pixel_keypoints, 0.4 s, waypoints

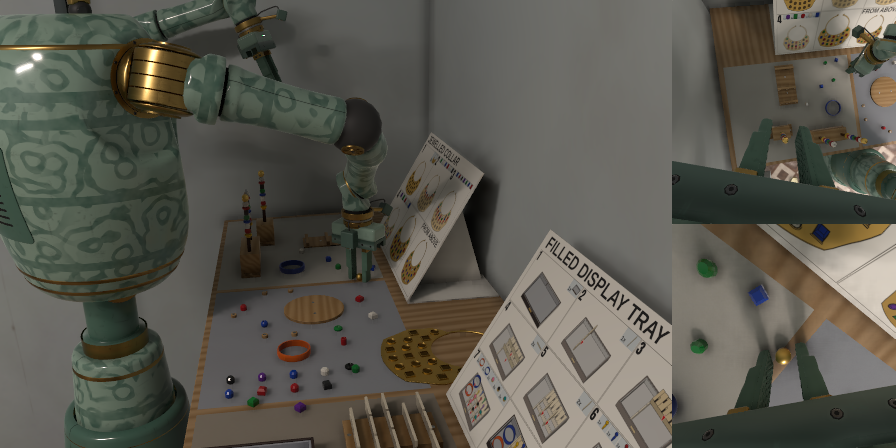R 52 112 1454, 4 95 32, 81 16 -56, 26. L -152 -352 1616, 41 89 20, -24 32 -92, 26. Base. Camera 591, -4 -95 -32

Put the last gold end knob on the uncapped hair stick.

R521496500516571498528576503 L416217500 B500500500
